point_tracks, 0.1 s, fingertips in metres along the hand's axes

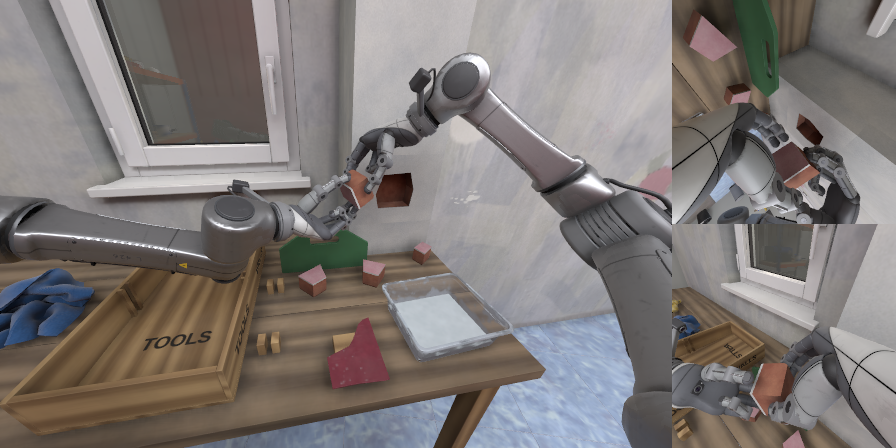R 48 -88 469, -42 89 17, -54 -40 75, 41, tips 14 21 134, 25 78 135, 7 79 135, -11 46 60. L 23 -62 462, 77 -60 23, -22 -59 -78, 71, tips 12 -8 134, 26 -94 136, 7 -95 135, -11 -43 72. Base. Camera 1236, 0 -89 -45
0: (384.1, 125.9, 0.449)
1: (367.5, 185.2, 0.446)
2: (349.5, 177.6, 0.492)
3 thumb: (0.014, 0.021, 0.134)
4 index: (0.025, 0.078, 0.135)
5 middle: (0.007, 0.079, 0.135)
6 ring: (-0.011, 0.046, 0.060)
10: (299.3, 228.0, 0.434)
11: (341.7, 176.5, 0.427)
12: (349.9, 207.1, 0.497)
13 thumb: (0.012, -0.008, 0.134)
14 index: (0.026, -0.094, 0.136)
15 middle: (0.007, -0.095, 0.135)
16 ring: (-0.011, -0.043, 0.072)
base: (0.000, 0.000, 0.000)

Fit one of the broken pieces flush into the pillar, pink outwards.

0: (384.2, 125.6, 0.448)
1: (365.1, 183.9, 0.452)
2: (351.5, 178.2, 0.487)
3 thumb: (0.014, 0.057, 0.123)
4 index: (0.023, 0.060, 0.130)
5 middle: (0.006, 0.062, 0.130)
10: (300.5, 226.9, 0.435)
11: (343.2, 176.5, 0.429)
12: (350.8, 205.3, 0.495)
13 thumb: (0.012, -0.011, 0.134)
14 index: (0.026, -0.092, 0.136)
15 middle: (0.007, -0.092, 0.135)
16 ring: (-0.011, -0.043, 0.071)
